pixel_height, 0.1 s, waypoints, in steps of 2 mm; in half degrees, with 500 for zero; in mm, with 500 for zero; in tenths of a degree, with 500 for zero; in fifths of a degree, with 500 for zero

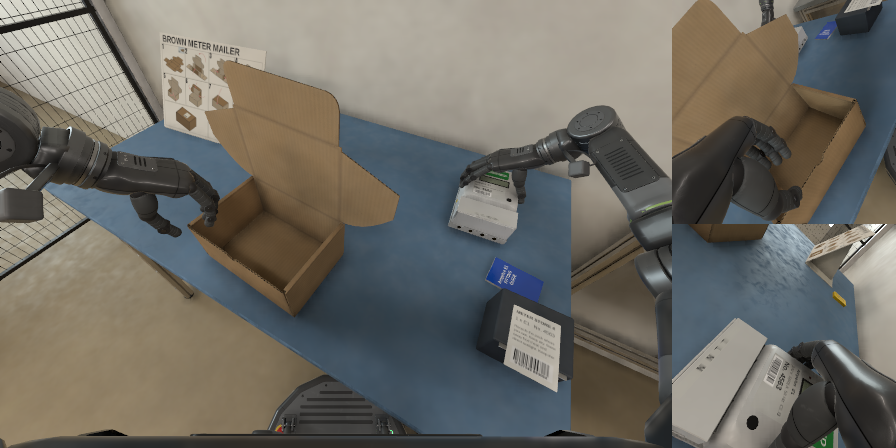R 391 470 483, -2 100 1, -90 -2 43, 96, tips 17 -27 116, 21 112 121, 4 111 123, -12 111 119, -28 105 101. L -236 331 264, 0 100 0, -87 0 -49, 35, tips 15 -22 124, 21 -72 125, 4 -72 125, -13 -72 122, -28 -75 109. Base. Head 0 50. Camera 1403, 0 78 62, 100 0 0

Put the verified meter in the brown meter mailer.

R489189469500501500500t494523507i500473506m501481502r501488503 L190223536500500500501t500499500i500499500m500499500r500499500l501501500 B500499501 E503498
